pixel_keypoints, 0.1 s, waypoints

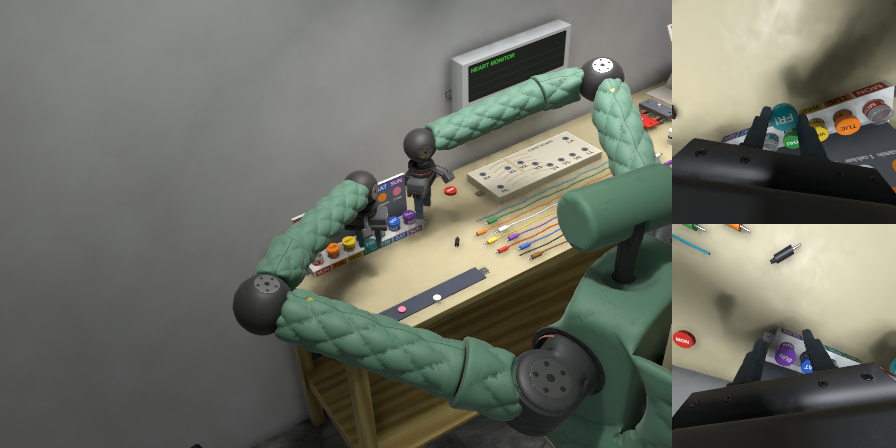R 245 -44 1976, 12 79 61, -42 59 -69, 51. L 92 50 1895, 15 67 73, -98 -1 22, 37. Base. Camera 1279, -12 -79 -61

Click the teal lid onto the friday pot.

R608406515612448514605469514 L534459528530504526546504527 B500500500
